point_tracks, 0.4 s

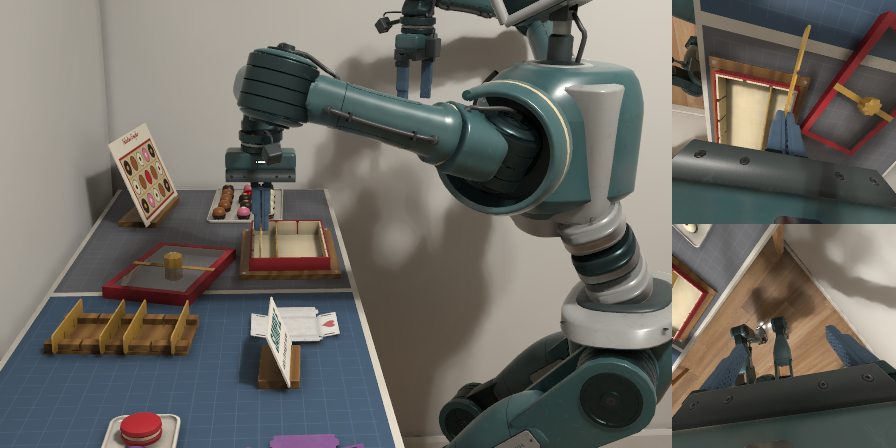R 156 -255 1570, -2 95 30, 46 -26 85, 110. L -123 -3 1299, -2 96 29, -100 0 -7, 1. Base. Camera 467, 2 -95 -30
0: (416.2, 32.6, 1.534)
1: (400.5, 98.6, 1.514)
2: (425.3, 90.9, 1.625)
10: (259.8, 149.5, 1.263)
11: (254.0, 221.3, 1.298)
12: (266.7, 221.3, 1.299)
base: (0.000, 0.000, 0.000)

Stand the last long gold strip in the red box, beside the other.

10: (293.6, 148.8, 1.330)
11: (287.5, 217.0, 1.365)
12: (299.1, 217.0, 1.367)
